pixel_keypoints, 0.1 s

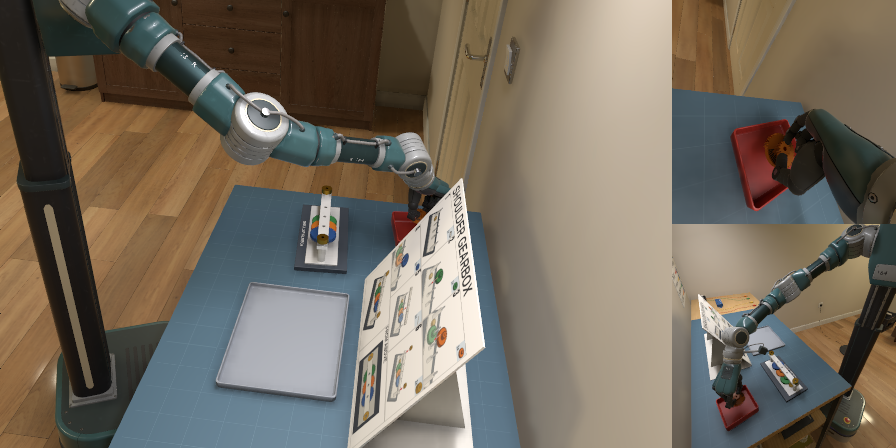R 192 -15 1362, -7 82 56, 70 -36 61, 6, tips 18 32 106, 19 61 108, 7 45 63, -10 42 56, -22 42 51. Base. Camera 801, 7 -82 -57

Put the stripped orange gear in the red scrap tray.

R593427505582498507587493504t500506496i501491496m500500500r500500500l500500500 B500500500
